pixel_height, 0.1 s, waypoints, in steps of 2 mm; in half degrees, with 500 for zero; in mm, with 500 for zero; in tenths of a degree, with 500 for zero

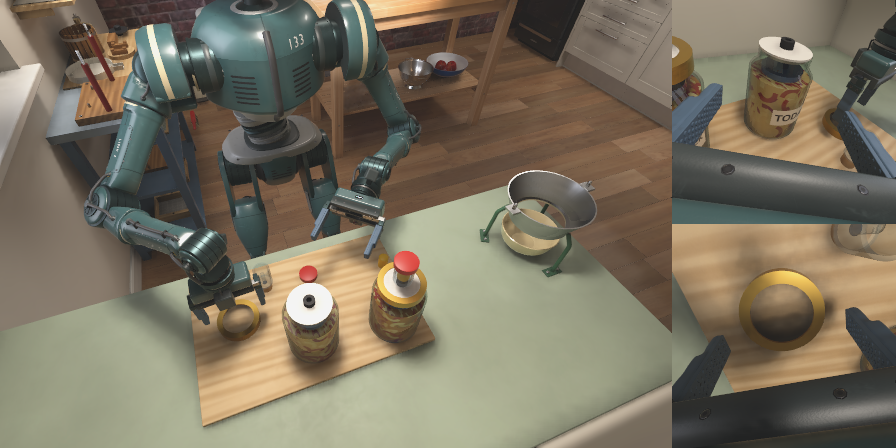R -228 694 365, 2 100 1, 93 -2 37, 110. L 2 597 464, -40 17 -90, -91 0 40, 110. Base. Camera 1567, -1 76 65, 100 1 0

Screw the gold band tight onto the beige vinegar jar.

R233309434500495502500 B499500499
